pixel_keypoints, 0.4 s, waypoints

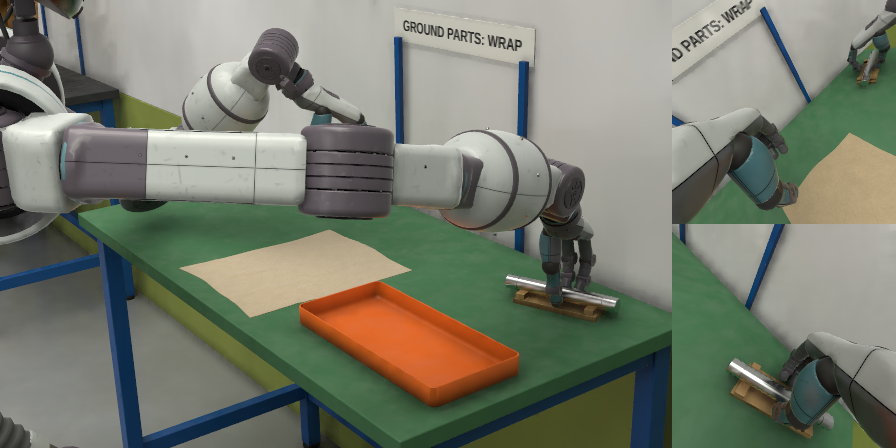R 387 110 1729, 4 94 35, 59 -30 75, 38, tips 21 29 153, 30 87 155, 6 87 154. L 9 -113 1984, 4 94 33, -96 13 -26, 52, tips 21 -22 153, 30 -94 155, 6 -94 154. Base. Camera 1536, -4 -94 -34

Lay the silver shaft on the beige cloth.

R726497497718603500731587496t502500501i500490500m500492500 L502324500489416501521410500t500499500i500501500m500500500
